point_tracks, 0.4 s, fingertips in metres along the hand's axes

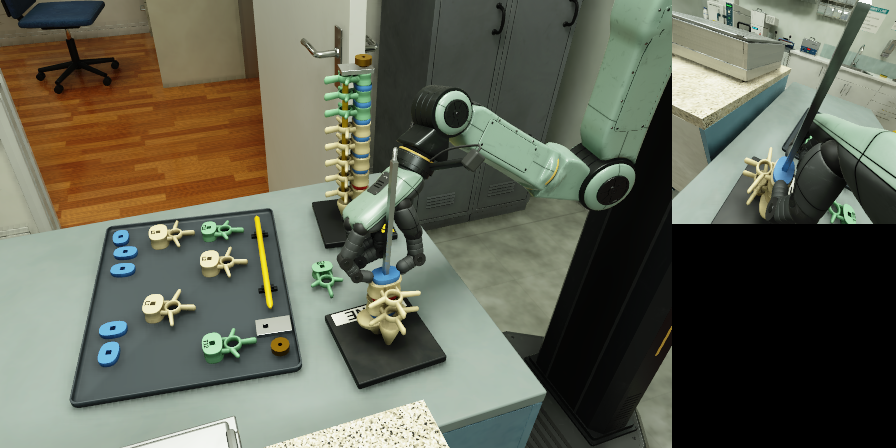R 73 81 809, 12 94 31, -93 21 -29, 23, tips 22 27 129, 22 84 131, 8 53 81, -13 50 72. Base. Camera 686, 0 -80 -60
0: (376.3, 200.8, 0.771)
1: (396.6, 273.6, 0.815)
2: (370.8, 280.4, 0.803)
3 thumb: (0.022, 0.027, 0.129)
4 index: (0.022, 0.084, 0.131)
5 middle: (0.008, 0.053, 0.081)
6 ring: (-0.013, 0.050, 0.072)
base: (0.000, 0.000, 0.000)

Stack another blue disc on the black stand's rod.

0: (376.3, 200.9, 0.771)
1: (397.5, 273.5, 0.815)
2: (369.7, 280.8, 0.802)
3 thumb: (0.022, 0.024, 0.130)
4 index: (0.022, 0.086, 0.131)
6 ring: (-0.013, 0.049, 0.072)
